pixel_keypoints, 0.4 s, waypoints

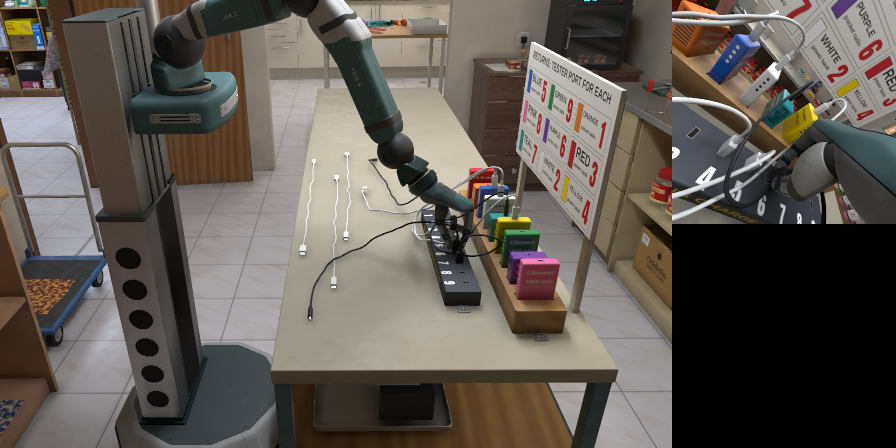R 257 39 1191, 11 95 30, 96 -2 -29, 2, tips 9 35 124, 16 58 126, 7 45 63. Base. Camera 639, -1 -89 -45

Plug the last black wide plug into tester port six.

R615450503614530502622529504t509528489i506470485m500500500 B500500499
